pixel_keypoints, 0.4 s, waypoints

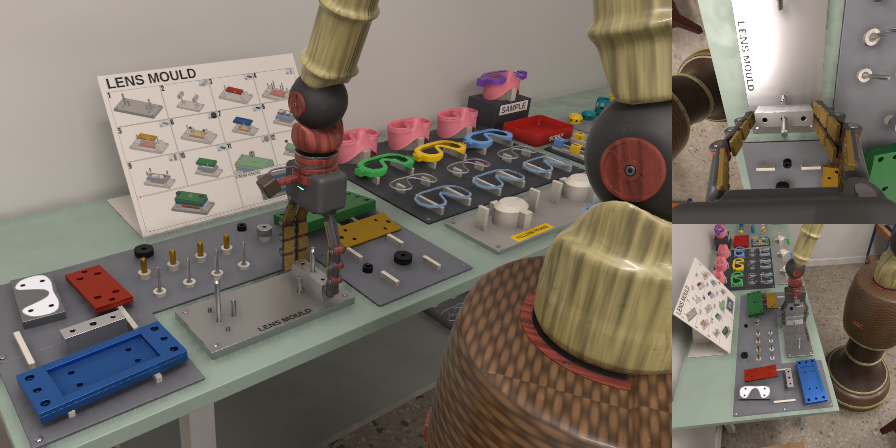R -37 75 1020, -4 89 45, -60 -38 70, 90. Base. Camera 573, 4 -89 -46

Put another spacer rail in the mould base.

R477462497497590494454543499 B500500500
